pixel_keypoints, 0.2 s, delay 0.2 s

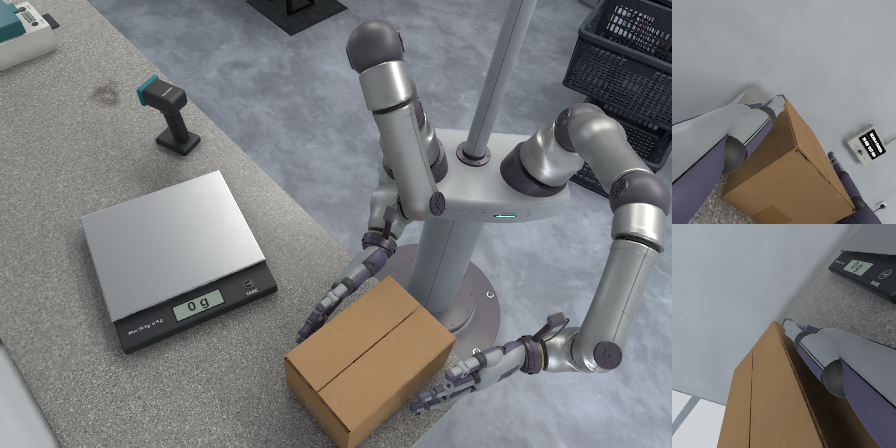R 55 180 959, 27 86 -44, -95 32 4, 34, tips 61 114 82, 34 159 105, 6 170 110, -22 160 106. L 169 199 960, -86 -41 30, 51 -70 49, 34, tips 61 -114 82, 33 -159 106, 5 -170 111, -22 -161 105. Camera 973, 3 -59 -81

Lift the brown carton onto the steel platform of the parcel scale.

R512567504546653504519666504t500501500i500500500m500500500r500500499 L659724506600652507586694505t500500500i500501500m500500500r500500500
